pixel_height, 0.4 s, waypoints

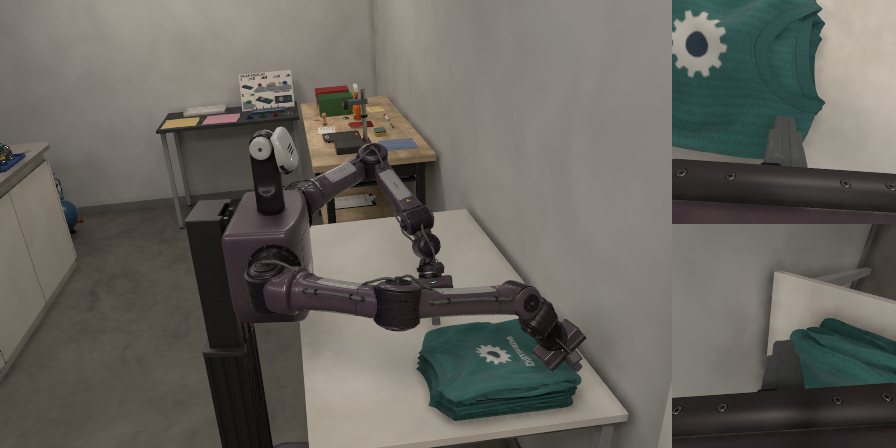R 506 918 1108, 55 81 20, -76 59 -29, 0. L 208 919 1328, 5 87 -50, -100 0 -9, 0. Base. Camera 1048, -3 41 91, 100 7 0

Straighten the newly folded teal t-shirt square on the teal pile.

R575363139500500500500 L435316141500500500501 B500500500
